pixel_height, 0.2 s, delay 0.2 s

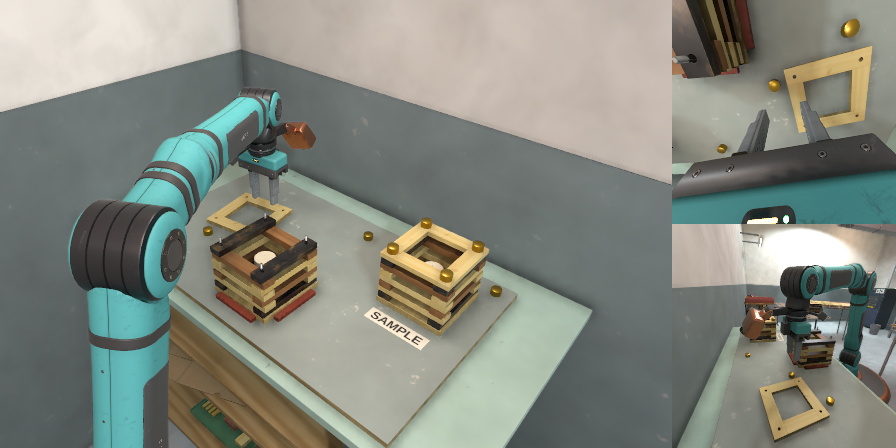R -156 656 1070, 0 100 0, -84 0 54, 44. Base. Camera 789, 1 57 82, 100 -2 0

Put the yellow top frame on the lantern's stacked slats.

R265203084500497500499 B500500500
